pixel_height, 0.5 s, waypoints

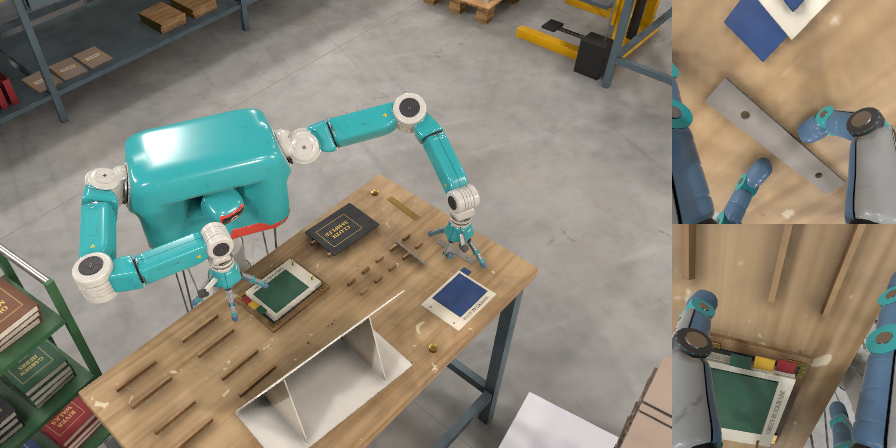R -338 1394 1135, 0 100 -1, -27 1 96, 126, tips 0 -73 123, 93 0 111, 0 72 124, -96 0 109. L 294 1495 1365, 0 100 0, -68 0 -73, 33, tips 0 23 111, 96 0 109, 0 -23 111, -96 0 109. Base. Camera 1494, -3 71 71, 100 4 0

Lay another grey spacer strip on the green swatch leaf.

R229296101t500500500i503500497m500499500r501500501 L455251000500500500489t500494500i500500500m500506500r500500500
